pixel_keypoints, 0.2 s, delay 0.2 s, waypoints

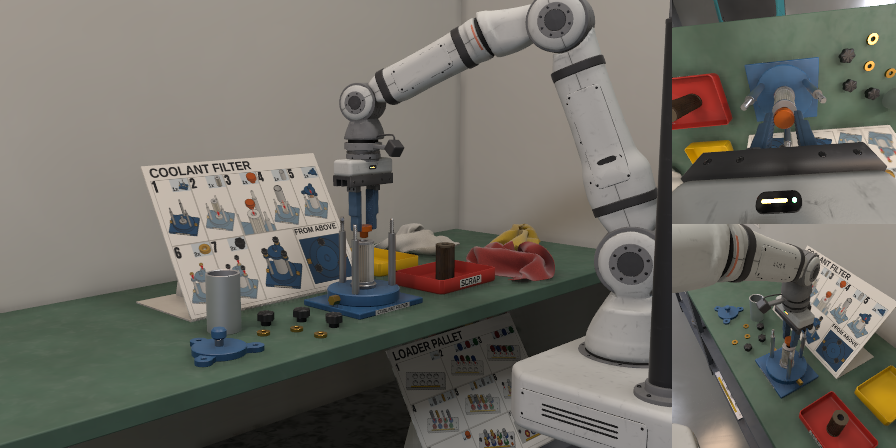R 52 0 1573, 1 99 15, -73 11 -67, 29. Camera 401, -1 -99 -16

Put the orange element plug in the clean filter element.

R525410501534504499518508502
